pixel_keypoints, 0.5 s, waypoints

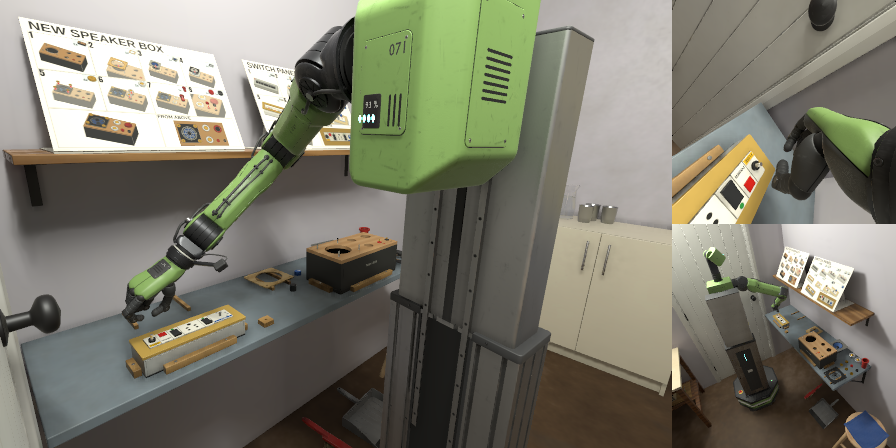R -415 207 753, -37 86 34, -54 11 -84, 7, tips 18 31 106, 18 62 108, 6 43 74, -10 40 66. Base. Camera 1271, 3 -97 -25

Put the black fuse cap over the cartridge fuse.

R321556492318620496302626488t500500500i501500500m500501500r500500499 B500500500
